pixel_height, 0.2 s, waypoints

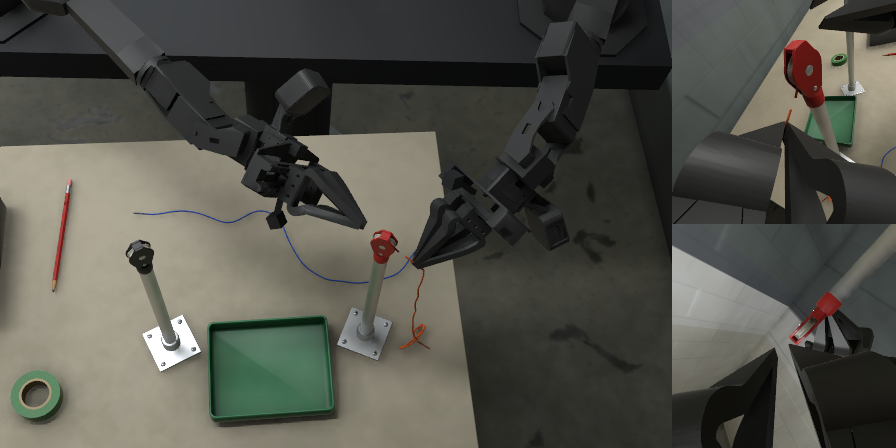R 58 864 440, 79 -12 -59, 43 80 41, 12. L 137 914 415, -65 47 -60, -25 61 75, 2. Camera 1178, 4 89 45, 100 -4 0

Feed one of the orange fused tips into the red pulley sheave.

R354216314500500500500 L423259264500500500499
